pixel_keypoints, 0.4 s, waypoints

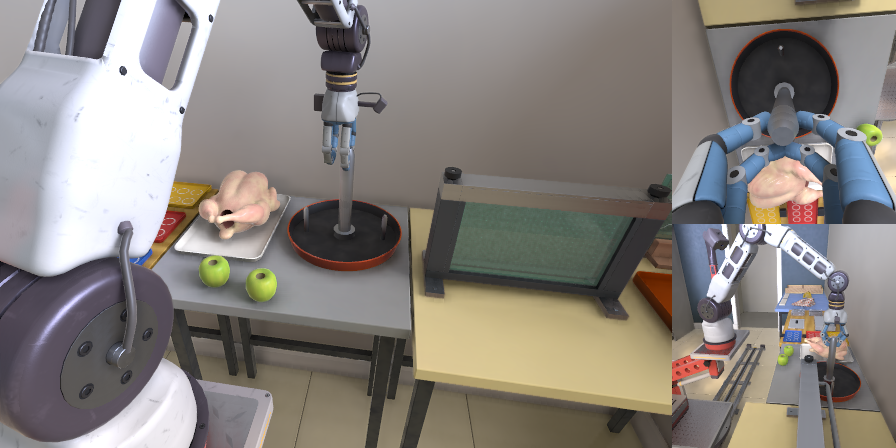R 7 -136 801, -2 83 55, -18 54 -82, 22, tips 19 -19 145, 18 19 145, -18 5 141, -18 -4 140. Base. Camera 520, 3 -84 -55

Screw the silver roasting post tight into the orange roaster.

R504320501504398504500411497t500499500i500500501m500500499r500499500
